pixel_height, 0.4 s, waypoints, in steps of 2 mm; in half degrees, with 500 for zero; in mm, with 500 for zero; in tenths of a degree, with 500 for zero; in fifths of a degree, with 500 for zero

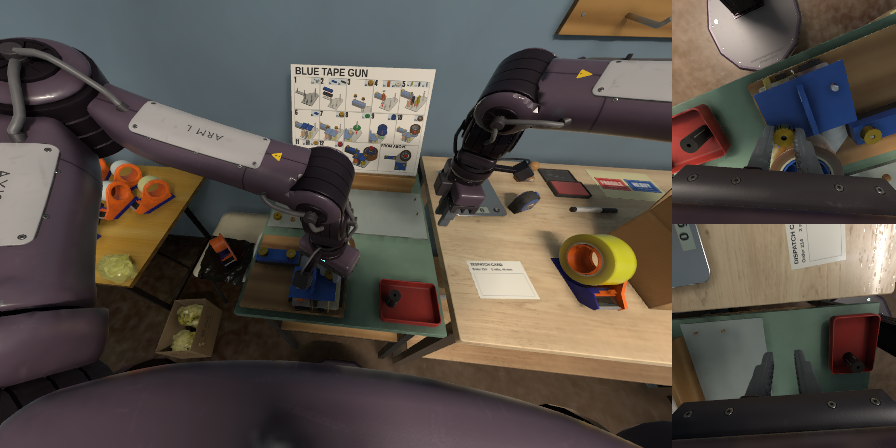R 248 404 331, 0 100 0, -10 0 -100, 25. L -13 476 219, 0 100 0, -84 0 54, 24. Base. Head 6 53. Camera 1437, 0 80 60, 100 0 0

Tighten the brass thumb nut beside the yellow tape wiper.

R441215516 L329272481500588500490 B500500500 E501500
